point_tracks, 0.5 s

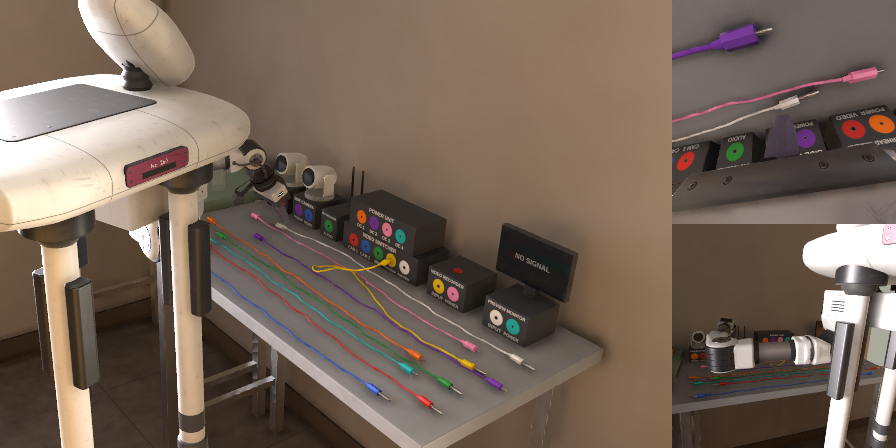R -146 -24 2145, 33 69 64, -63 -34 70, 0. Base. Camera 1729, 6 -92 -40
0: (265.4, 182.9, 2.068)
1: (284.3, 215.7, 2.138)
2: (280.0, 213.3, 2.152)
base: (0.000, 0.000, 0.000)

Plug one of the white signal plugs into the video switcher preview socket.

0: (268.5, 191.0, 2.088)
1: (287.4, 223.1, 2.158)
2: (283.2, 220.7, 2.172)
